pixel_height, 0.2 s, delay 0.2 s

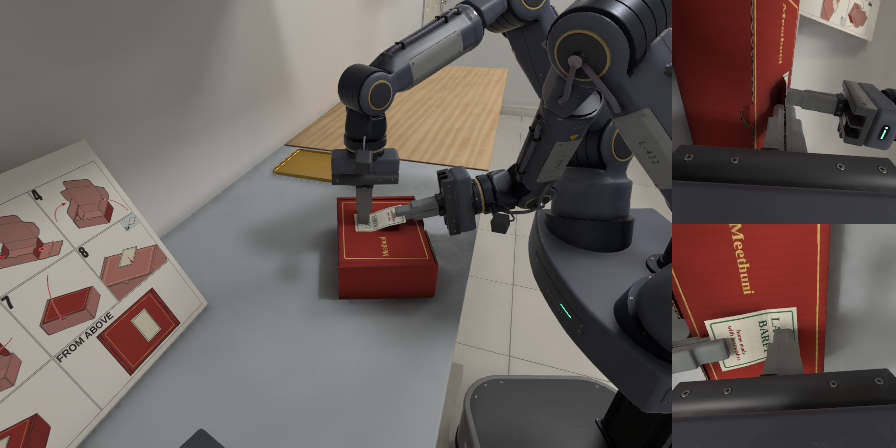R 41 389 656, 0 100 0, -100 0 0, 0. L 111 384 654, -97 24 -1, -24 -97 0, 0. Base. Camera 468, -1 53 85, 100 2 0

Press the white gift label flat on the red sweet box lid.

R362216076500500500500 L402212084500500500513 B500500500
